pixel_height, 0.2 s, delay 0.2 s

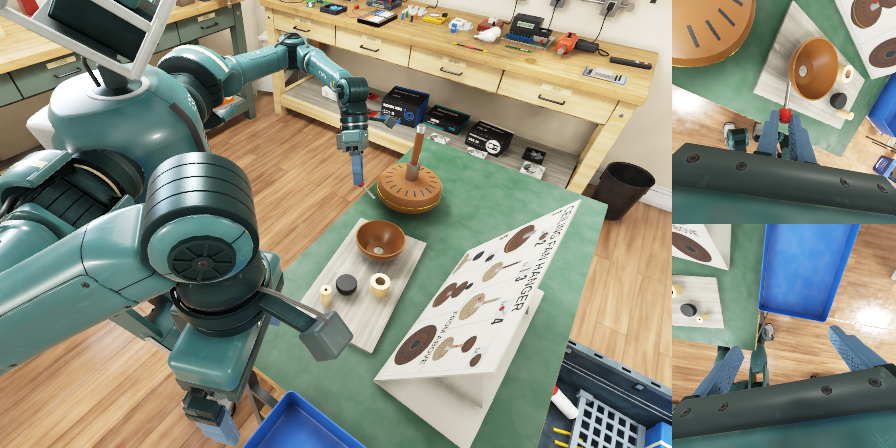R -76 365 159, 0 100 0, -20 0 -98, 110. L 69 578 732, 10 87 -48, -23 -45 -86, 14. Base. Camera 717, 2 71 70, 100 -2 0

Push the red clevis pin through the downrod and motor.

R250367352 L364162135501510467486 B500500500
